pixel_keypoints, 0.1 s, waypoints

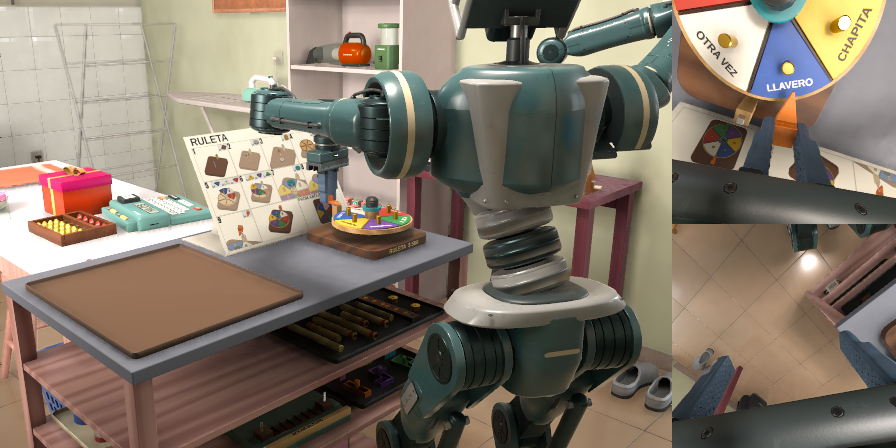R 476 -177 1587, 1 96 28, -97 8 -25, 110. L -20 -68 1732, 0 96 27, -61 21 -76, 21. Base. Camera 530, -1 -96 -28

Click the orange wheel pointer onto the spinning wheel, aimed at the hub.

R711303500 L498380518495450523501448513 B500501501
